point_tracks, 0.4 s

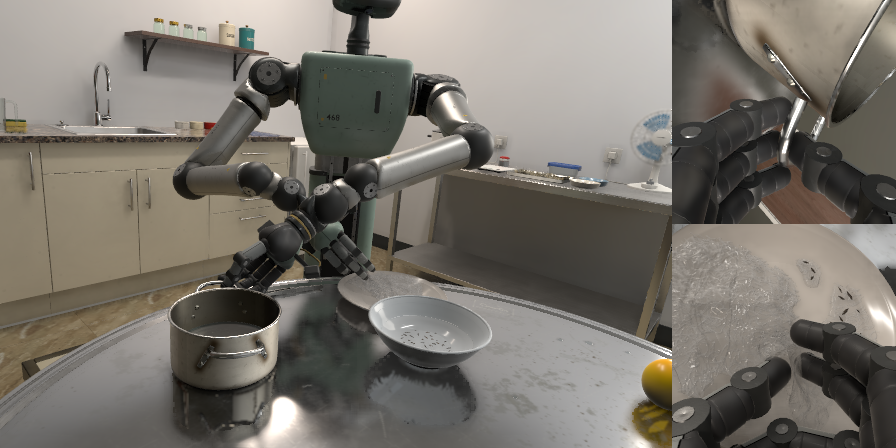R 54 104 968, 68 73 -8, -7 -5 -100, 1, tips 0 -5 142, 23 13 146, 0 14 148, -23 -21 103. L -182 107 784, -72 62 -31, -12 -55 -83, 0, tips 0 9 144, 23 -4 146, 0 -6 147, -23 -1 144. Camera 1148, 8 -96 -26
0: (322.3, 230.7, 0.978)
1: (360.0, 270.9, 0.979)
2: (359.9, 271.5, 0.958)
3: (0.000, -0.005, 0.142)
4: (0.023, 0.013, 0.146)
5: (0.000, 0.014, 0.148)
6: (-0.023, -0.021, 0.103)
10: (282.6, 240.3, 0.821)
11: (229.1, 281.4, 0.776)
12: (232.6, 286.4, 0.792)
13: (0.000, 0.009, 0.144)
14: (0.023, -0.004, 0.146)
15: (0.000, -0.006, 0.147)
16: (-0.023, -0.001, 0.144)

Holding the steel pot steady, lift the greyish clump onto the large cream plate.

0: (322.2, 230.5, 0.978)
1: (360.0, 270.6, 0.982)
2: (359.7, 271.4, 0.954)
3: (0.000, -0.016, 0.144)
4: (0.023, 0.018, 0.146)
5: (0.000, 0.018, 0.147)
10: (282.6, 239.8, 0.822)
11: (229.2, 280.8, 0.776)
12: (232.7, 285.8, 0.793)
13: (0.000, -0.002, 0.139)
14: (0.023, 0.001, 0.144)
15: (0.000, 0.003, 0.142)
16: (-0.023, 0.007, 0.139)
